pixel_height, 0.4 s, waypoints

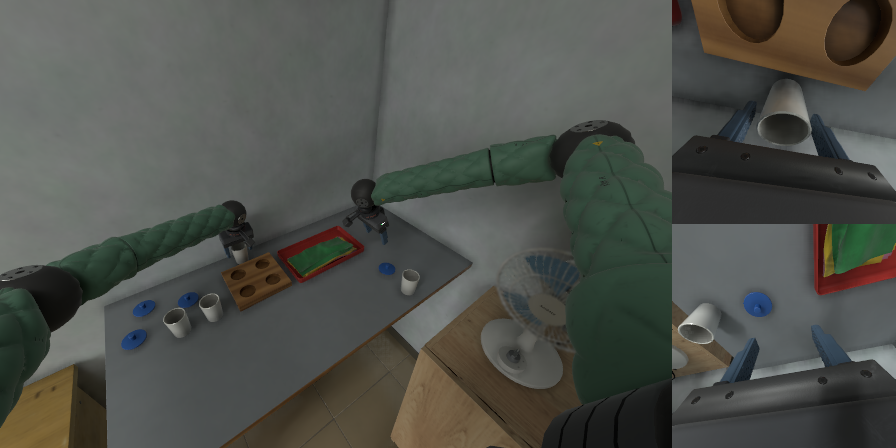R 147 597 760, 28 94 21, -58 -1 81, 74. L -376 694 785, -16 97 21, -81 -1 -58, 75. Base. Camera 743, 0 58 81, 100 0 0

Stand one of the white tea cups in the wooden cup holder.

L239249050500500500495 B500500500
